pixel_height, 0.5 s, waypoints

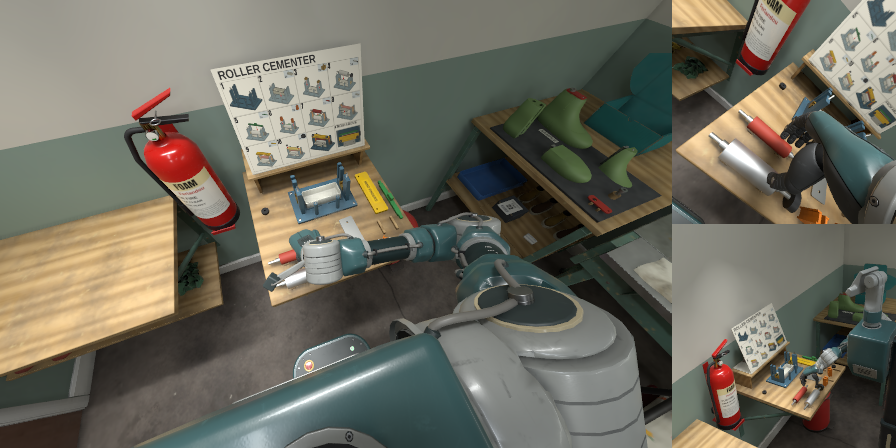R -89 587 237, 0 100 0, -49 0 87, 56, tips 15 11 125, 21 82 125, 4 83 126, -13 83 122, -27 84 109. Base. Head -19 59. Camera 690, 0 86 51, 100 0 0

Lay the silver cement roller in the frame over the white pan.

R305266082501517499500t500500500m500500500r500500500l500500500 B500500500
